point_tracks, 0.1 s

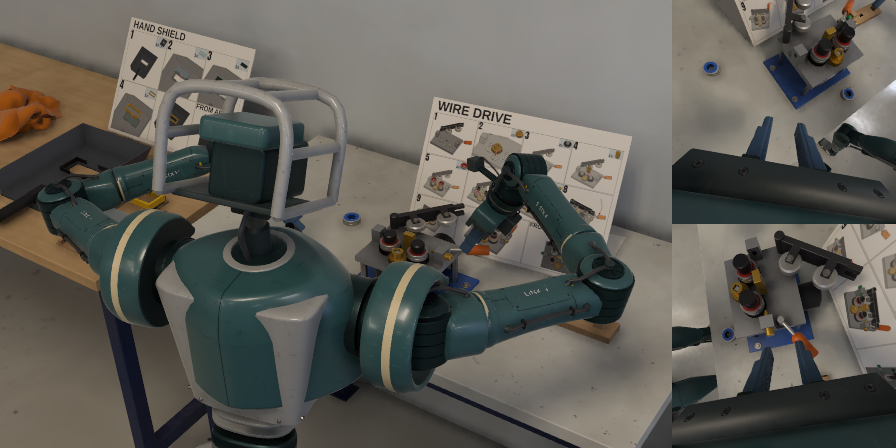R 255 31 1940, -34 59 74, 59 -48 65, 31. L -77 -7 2018, 62 61 50, 14 54 -83, 32. Base. Camera 1268, -6 -83 -56
0: (500.7, 201.2, 1.851)
1: (464.5, 246.6, 1.923)
2: (478.5, 233.2, 1.956)
10: (254.6, 180.8, 1.958)
11: (296.7, 226.7, 1.997)
12: (293.7, 212.4, 2.039)
base: (0.000, 0.000, 0.000)

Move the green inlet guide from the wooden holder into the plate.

0: (527.4, 205.4, 1.859)
1: (496.5, 255.1, 1.928)
2: (509.9, 241.5, 1.961)
10: (254.7, 180.8, 1.958)
11: (296.7, 226.7, 1.997)
12: (293.8, 212.4, 2.039)
